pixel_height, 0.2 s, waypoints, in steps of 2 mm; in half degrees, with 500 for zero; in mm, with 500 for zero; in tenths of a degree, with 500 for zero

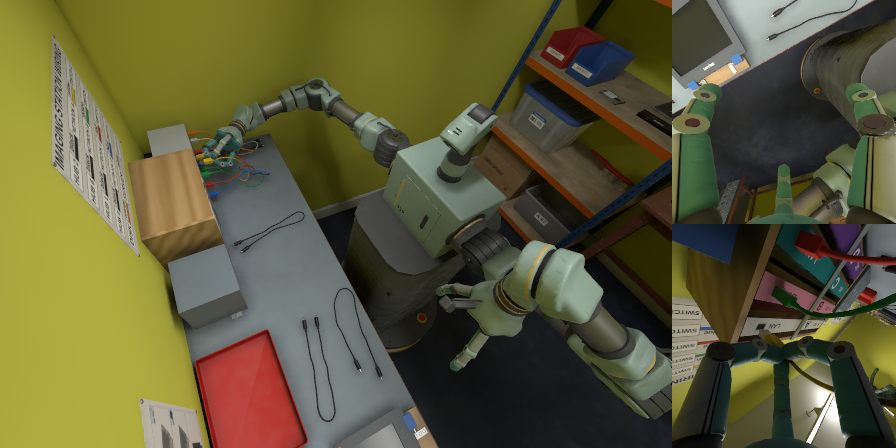R -330 726 720, -27 -2 -96, 96 -4 -27, 1, tips 0 -9 130, 8 1 134, -8 1 134. L 315 588 174, 0 100 0, -50 0 87, 142, tips 0 82 147, 71 -41 147, -71 -41 147. Base. Camera 1714, 7 82 56, 100 -9 0

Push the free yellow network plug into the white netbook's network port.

R212159494501500500499t500503498i487496491m513496491 L468325563 B500500500
